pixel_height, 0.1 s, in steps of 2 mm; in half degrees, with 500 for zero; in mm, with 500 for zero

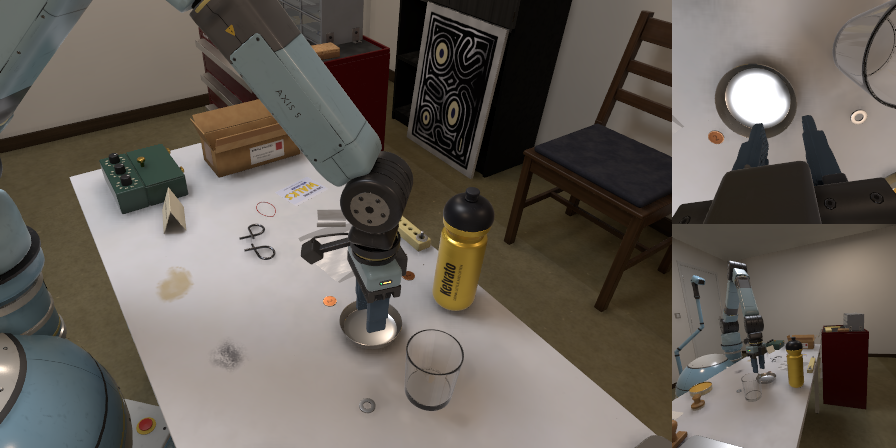R 55 598 562, 0 100 0, 28 0 -96, 38. Camera 1416, 0 61 80, 100 0 0

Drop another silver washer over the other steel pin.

R368342407500500500500
